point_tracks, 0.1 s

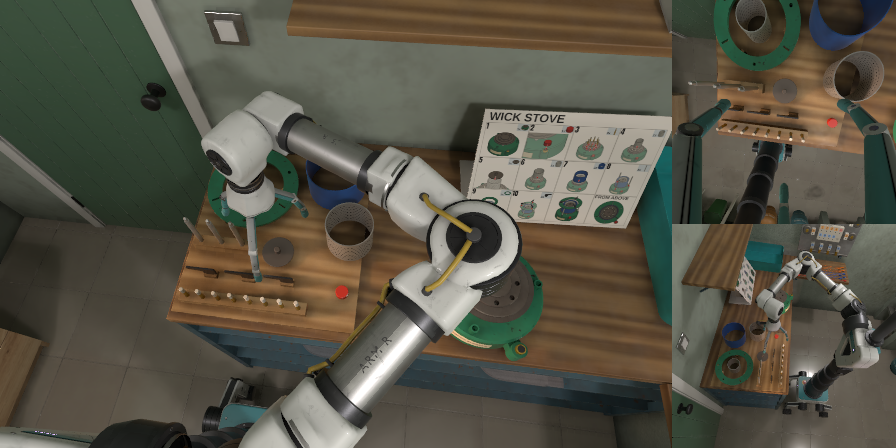R -151 20 875, -2 45 89, 86 46 -22, 175, tips 0 -96 200, 83 48 200, -83 48 200. Base. Camera 1893, -4 -45 -89
0: (253.1, 203.8, 0.768)
1: (224.3, 210.9, 0.896)
2: (301.7, 255.1, 0.853)
3: (0.000, -0.096, 0.200)
4: (0.083, 0.048, 0.200)
5: (-0.083, 0.048, 0.200)
base: (0.000, 0.000, 0.000)

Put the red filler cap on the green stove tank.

0: (258.7, 203.7, 0.770)
1: (232.7, 211.7, 0.902)
2: (310.1, 253.3, 0.852)
